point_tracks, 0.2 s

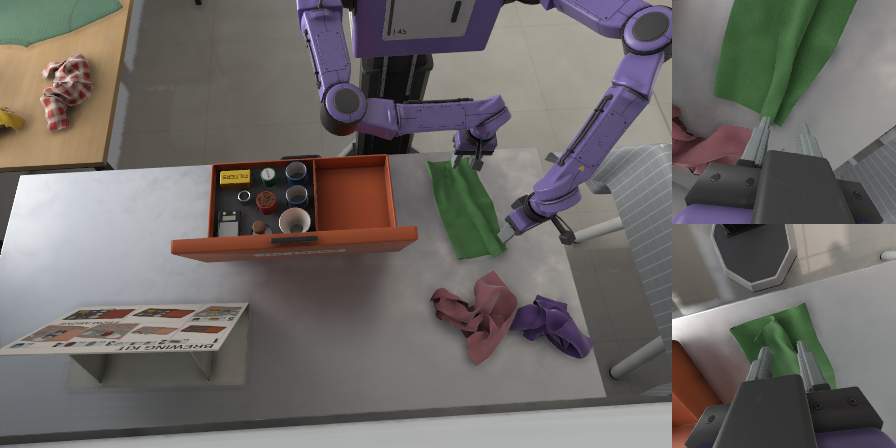R 342 -166 1212, -2 39 92, 100 1 2, 37. L 438 22 1127, -11 43 90, 88 -38 29, 39. Base. Camera 1111, -1 -40 -92
0: (476.5, 135.8, 1.101)
1: (451.9, 161.1, 1.211)
2: (473.2, 161.4, 1.212)
10: (534.7, 210.1, 1.019)
11: (519.4, 227.5, 1.135)
12: (501.3, 236.5, 1.119)
base: (0.000, 0.000, 0.000)

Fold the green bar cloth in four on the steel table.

0: (469.8, 139.9, 1.093)
1: (446.5, 162.7, 1.207)
2: (468.1, 166.5, 1.202)
10: (533.4, 203.4, 1.023)
11: (518.0, 218.8, 1.141)
12: (502.7, 231.6, 1.122)
